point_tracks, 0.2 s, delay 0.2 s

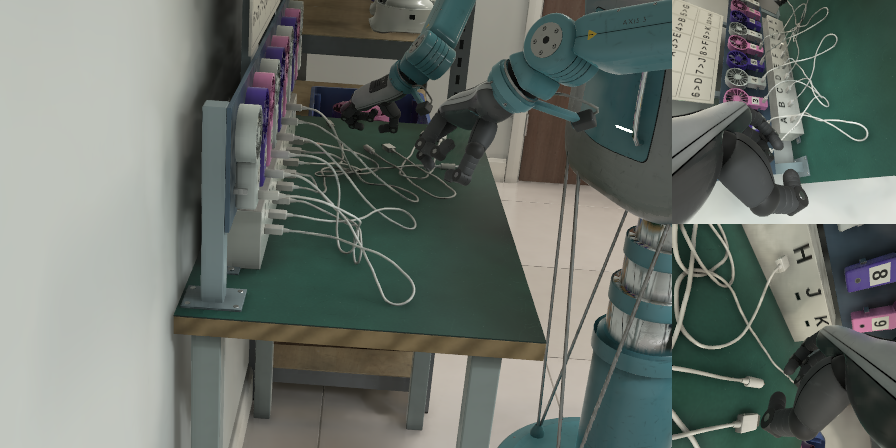R 69 -181 1889, 3 62 78, -98 -12 13, 15, tips 17 26 106, 18 68 108, 6 44 74. L 121 -57 1195, -49 87 10, 48 36 -80, 18, tips 17 -24 106, 17 -70 108, 7 -44 75. Base. Camera 605, 6 -92 -39
0: (370.7, 84.9, 1.795)
1: (379.5, 131.2, 1.886)
2: (361.7, 129.2, 1.891)
3: (0.017, 0.026, 0.106)
4: (0.018, 0.068, 0.108)
5: (0.006, 0.044, 0.074)
10: (481.8, 90.6, 1.183)
11: (441.6, 181.5, 1.180)
12: (424.6, 171.6, 1.210)
13: (0.017, -0.024, 0.106)
14: (0.017, -0.070, 0.108)
15: (0.007, -0.044, 0.075)
base: (0.000, 0.000, 0.000)

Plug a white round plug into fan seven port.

0: (369.2, 92.8, 1.800)
1: (378.6, 138.6, 1.891)
2: (360.4, 136.5, 1.896)
4: (0.018, 0.068, 0.107)
5: (0.007, 0.044, 0.074)
10: (481.6, 90.7, 1.183)
11: (441.5, 181.6, 1.180)
12: (424.5, 171.8, 1.210)
